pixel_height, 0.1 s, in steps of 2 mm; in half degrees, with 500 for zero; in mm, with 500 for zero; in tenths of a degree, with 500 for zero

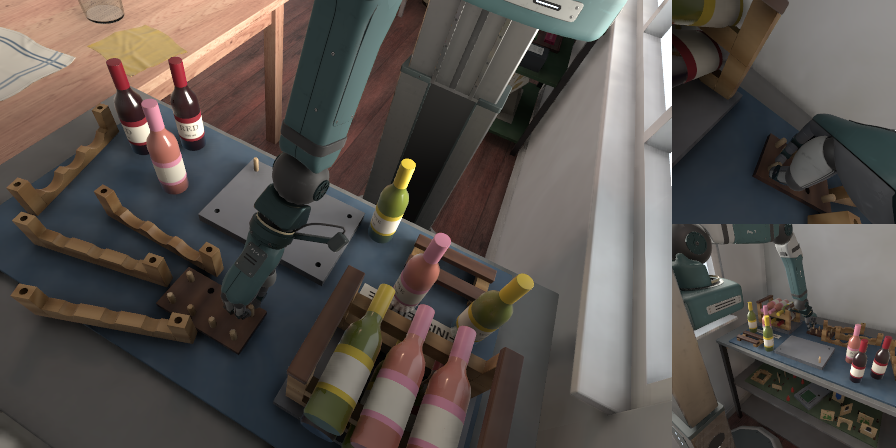R -60 579 242, -2 100 -3, -62 -4 -79, 0, tips 15 36 124, 16 56 125, 7 44 68. Base. Camera 1427, 11 81 58, 99 -13 0

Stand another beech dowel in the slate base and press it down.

R249304428t501510497i502490496m500500498 B500500500
